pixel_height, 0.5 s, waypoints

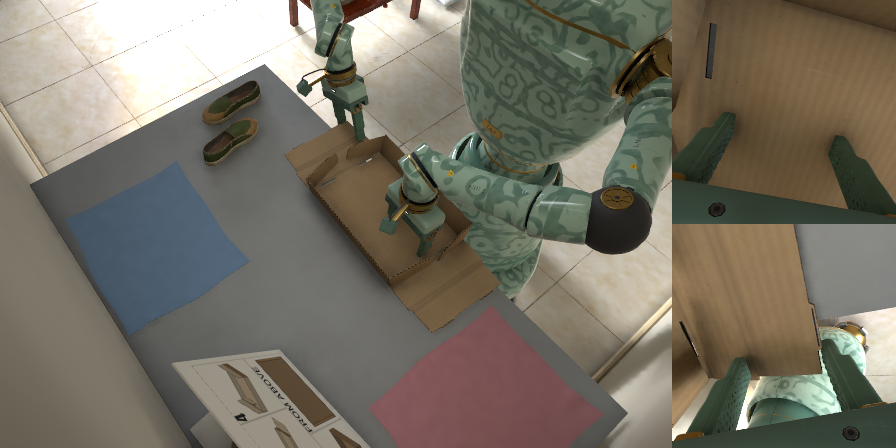R 51 917 817, 20 94 -28, -54 34 77, 60. L 159 911 538, 0 100 0, -58 0 81, 80. Base. Camera 926, 2 85 52, 100 -2 0

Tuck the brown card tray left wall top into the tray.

R350129008500500500500 L406236005500500500501 B500500500
